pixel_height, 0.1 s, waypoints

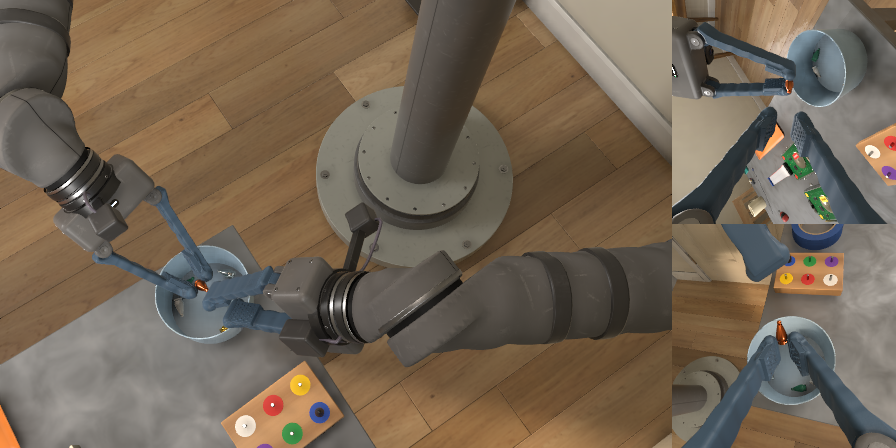R -164 736 182, 54 74 -41, -62 2 -78, 10. L -111 678 138, -75 65 14, 55 73 -41, 17. Camera 859, 1 95 32, 100 -1 0

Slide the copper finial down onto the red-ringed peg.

R190276125495497497499 L211297158500499500500
